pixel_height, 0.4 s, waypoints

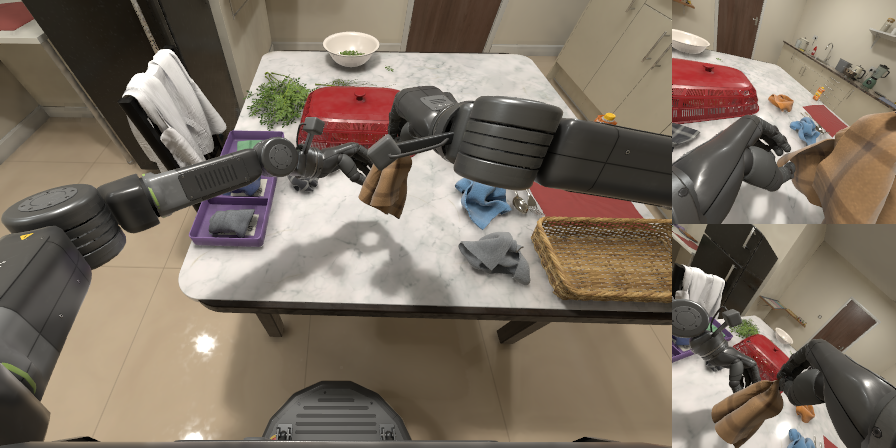R 98 301 385, -9 91 41, -19 -42 89, 0, tips 12 50 120, 18 59 126, 4 52 124, -13 50 122, -28 52 110. L 87 447 448, 80 52 -31, -35 -2 -94, 17, tips 16 -33 123, 21 -64 125, 4 -67 125, -12 -64 122, -28 -66 109. Base. Head 0 52. Camera 641, 0 80 60, 100 0 0

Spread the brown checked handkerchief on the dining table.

R396142340500500500500t507520490i501480492m501495497r500500500l500500500 L376179195500500500494t500494499i500505499m500504501r500504500l500505500 B500500500 E499499
